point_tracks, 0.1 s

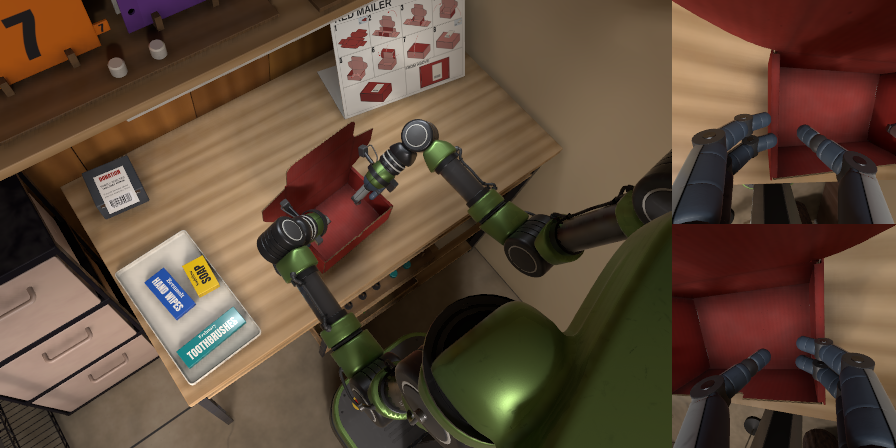R 73 -71 1346, -29 40 87, 71 -52 48, 27, tips 0 -23 145, 12 22 147, -12 20 147. L -65 32 1280, -5 19 98, 77 -61 16, 24, tips 0 23 145, 12 -22 146, -12 -14 143. Base. Camera 2094, 8 -42 -90
0: (381.2, 172.4, 1.242)
1: (357.4, 199.7, 1.335)
2: (370.0, 190.5, 1.357)
3: (0.000, -0.023, 0.145)
4: (0.012, 0.022, 0.147)
5: (-0.012, 0.020, 0.147)
10: (307.9, 227.0, 1.162)
11: (315.1, 230.6, 1.283)
12: (300.8, 241.8, 1.276)
13: (0.000, 0.023, 0.145)
14: (0.012, -0.022, 0.146)
15: (-0.012, -0.014, 0.143)
base: (0.000, 0.000, 0.000)

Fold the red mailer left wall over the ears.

0: (385.9, 166.8, 1.235)
1: (360.5, 195.5, 1.325)
2: (374.0, 185.4, 1.351)
4: (0.012, 0.023, 0.146)
5: (-0.012, 0.028, 0.148)
10: (313.8, 225.7, 1.161)
11: (321.9, 227.1, 1.283)
12: (303.9, 242.1, 1.274)
14: (0.012, -0.022, 0.147)
15: (-0.012, -0.041, 0.152)
base: (0.000, 0.000, -0.001)
